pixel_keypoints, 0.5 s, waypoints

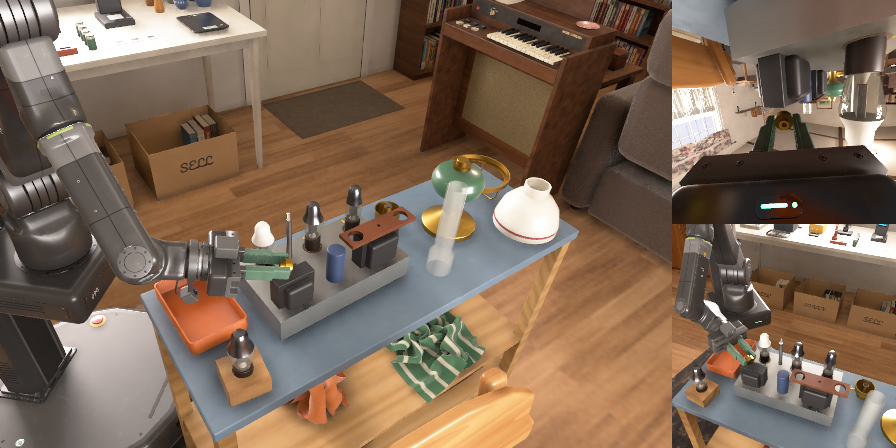R -92 70 862, 95 7 29, -18 -63 75, 24. Camera 747, 5 -77 -64

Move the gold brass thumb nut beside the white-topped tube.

R373563510447584502444549514
